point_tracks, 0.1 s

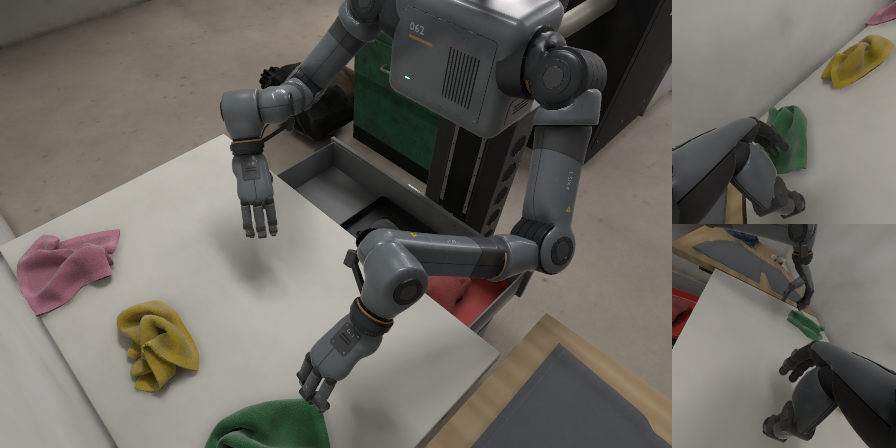R -144 -15 1000, 1 67 74, 16 73 -66, 61, tips 17 8 124, 27 85 124, 6 86 125, -16 87 121. L -7 243 783, 0 67 74, 77 -47 43, 62, tips 17 -8 124, 27 -86 125, 6 -86 125, -16 -87 121. Base. Camera 953, 0 -67 -74
0: (258.0, 172.5, 0.910)
1: (264.1, 202.0, 1.026)
2: (266.8, 230.4, 0.973)
3: (0.017, 0.008, 0.124)
4: (0.027, 0.085, 0.124)
5: (0.006, 0.086, 0.125)
6: (-0.016, 0.087, 0.121)
10: (330.3, 336.3, 0.694)
11: (349.6, 357.9, 0.801)
12: (310.5, 388.6, 0.766)
13: (0.017, -0.008, 0.124)
14: (0.027, -0.086, 0.125)
15: (0.006, -0.086, 0.125)
16: (-0.016, -0.087, 0.121)
base: (0.000, 0.000, 0.000)

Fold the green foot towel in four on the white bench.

0: (255.2, 172.4, 0.909)
1: (262.1, 202.2, 1.025)
2: (262.9, 230.6, 0.971)
3: (0.017, 0.009, 0.124)
10: (323.1, 340.4, 0.692)
11: (341.1, 360.7, 0.800)
12: (306.4, 393.6, 0.763)
13: (0.017, -0.012, 0.124)
14: (0.027, -0.083, 0.125)
15: (0.006, -0.084, 0.125)
16: (-0.016, -0.086, 0.121)
